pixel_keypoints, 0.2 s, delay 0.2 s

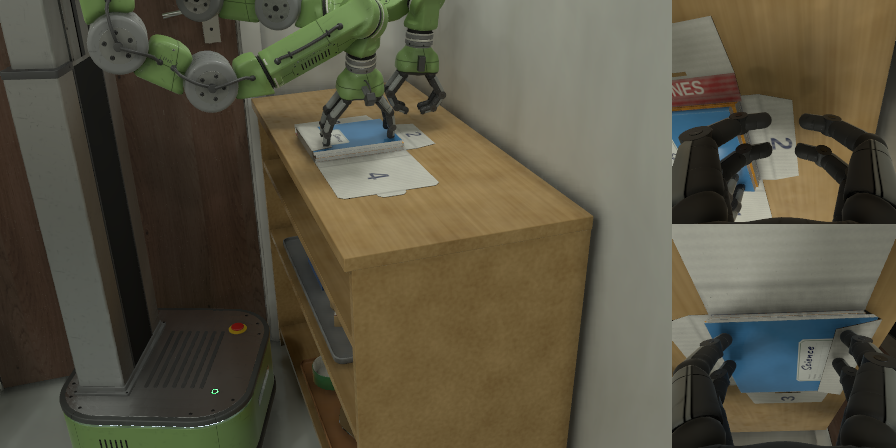R 45 -191 1533, -2 76 64, -97 15 -20, 121, tips 18 -66 147, 18 71 146, -18 68 147, -18 -68 147. L 170 -250 1649, -5 90 43, 99 0 13, 27, tips 18 22 131, 18 -20 131, -18 -20 131, -18 20 130. Base. Camera 545, -5 -90 -44

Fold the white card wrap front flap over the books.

R524288502550358501493369503t501499501i500484504m500501500r500500500 L581256502588336502564336502t500499500i500500500m500499500r500501500 B500500500
